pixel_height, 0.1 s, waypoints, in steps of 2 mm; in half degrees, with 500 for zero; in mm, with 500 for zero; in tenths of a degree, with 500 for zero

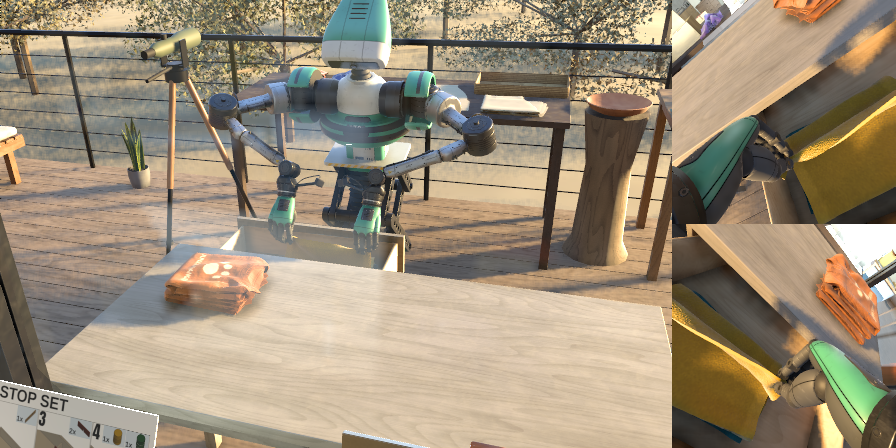R -183 943 1794, -2 99 15, -23 14 -96, 0, tips 15 40 124, 21 51 126, 3 48 126, -13 47 122, -28 49 109. L 43 945 1726, -4 98 17, 29 -15 94, 0, tips 15 -40 125, 21 -55 127, 3 -55 127, -12 -47 122, -27 -49 109. Base. Camera 1733, -2 45 89, 100 4 0

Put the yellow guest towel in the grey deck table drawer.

R289240387500500500501t506538477i497474487m503488493r500501500l500500500 L361249386499500501501t506459476i498526488m502514493r500500500l500500500 B500500500
